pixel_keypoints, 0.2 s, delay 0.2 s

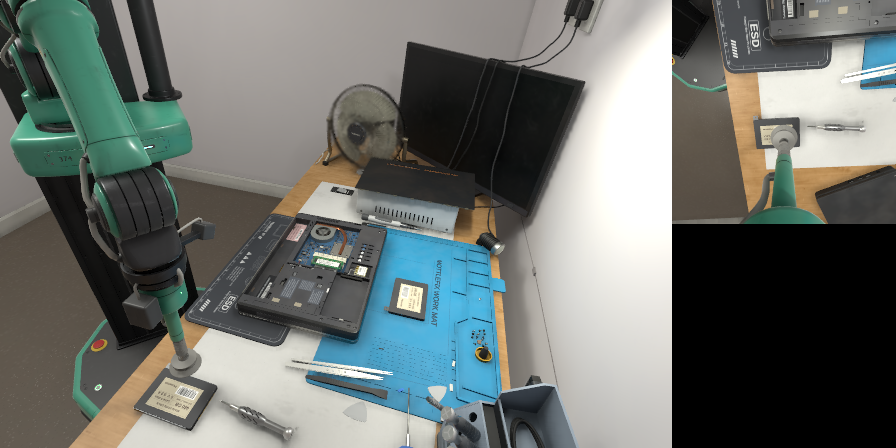R -223 208 527, -4 84 54, 96 17 -21, 40. Camera 548, 3 -82 -57

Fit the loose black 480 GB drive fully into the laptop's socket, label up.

R320656518320727518353746516
